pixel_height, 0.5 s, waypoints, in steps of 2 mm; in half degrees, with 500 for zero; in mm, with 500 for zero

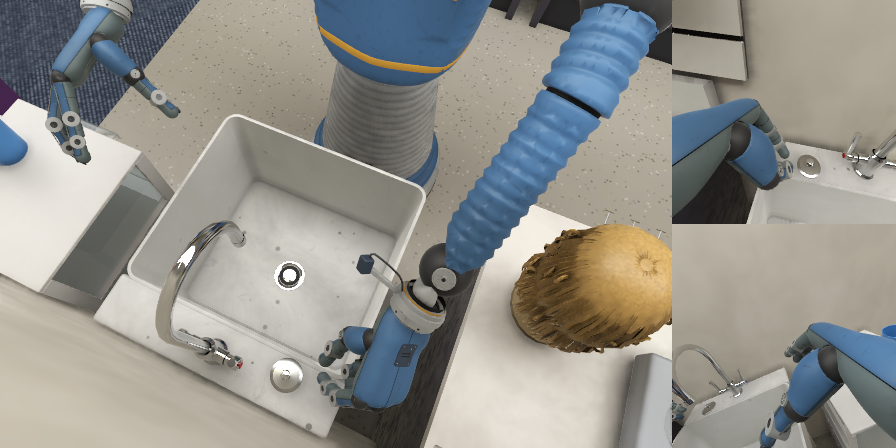R -408 680 475, 44 60 -67, -79 -8 -60, 154, tips 26 -17 196, 37 167 199, 7 168 200, -22 168 194. L -15 831 41, -58 81 3, 1 -3 100, 0, tips 27 -57 195, 31 -90 197, 10 -70 114, -19 -65 102. Camera 1771, 0 93 38, 100 0 0

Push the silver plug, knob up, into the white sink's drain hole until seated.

R125127546500500500500 L323374471497498499513t499510503i498488503m500499505r500500505
